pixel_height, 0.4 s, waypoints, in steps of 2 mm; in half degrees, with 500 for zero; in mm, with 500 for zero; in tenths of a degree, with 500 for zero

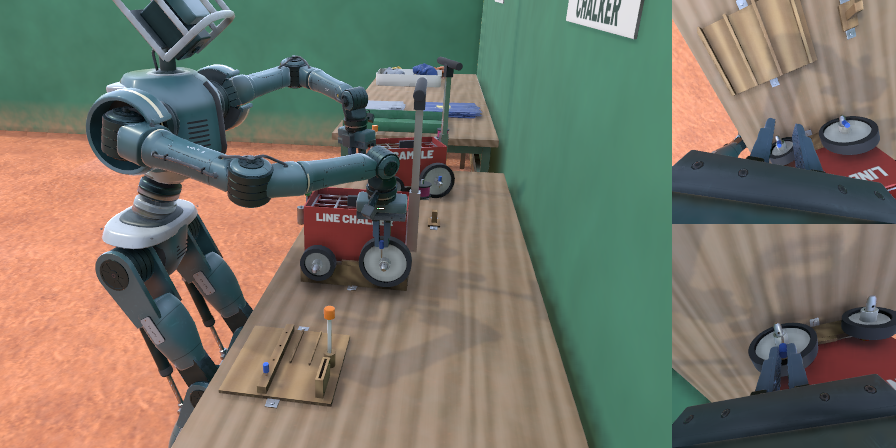R 110 555 1232, 5 98 19, -98 1 18, 11. L 67 499 1642, 6 100 5, 71 -1 -71, 26. Base. Camera 1459, 0 38 92, 100 0 0

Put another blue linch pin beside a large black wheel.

R382242449500500500489 L357167480 B500500500
